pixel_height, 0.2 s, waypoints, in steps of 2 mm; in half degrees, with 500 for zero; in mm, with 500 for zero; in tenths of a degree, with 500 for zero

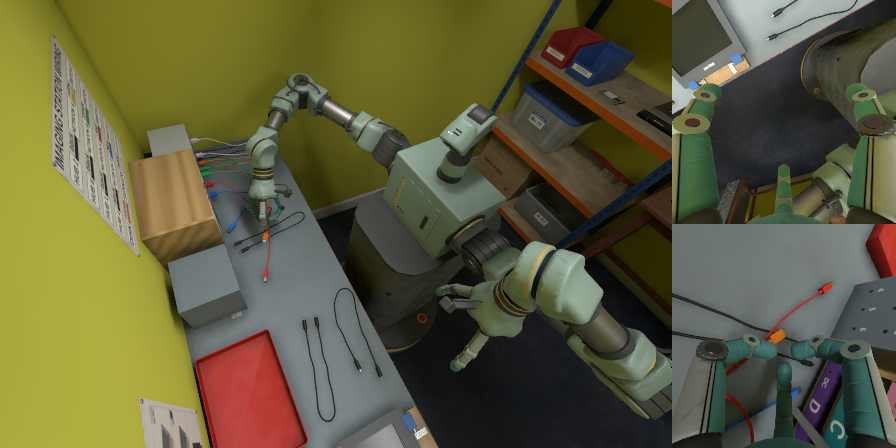R -157 846 570, 3 83 -55, -84 -28 -46, 18, tips 0 -17 132, 15 9 132, -15 9 133. L 315 588 173, 0 100 0, -50 0 87, 142, tips 0 82 147, 71 -41 147, -71 -41 147. Base. Camera 1714, 7 82 56, 100 -9 0

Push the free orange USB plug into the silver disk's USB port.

R265222432500500500501t500500500i499499500m500500500 L467325563501500500500 B500500501
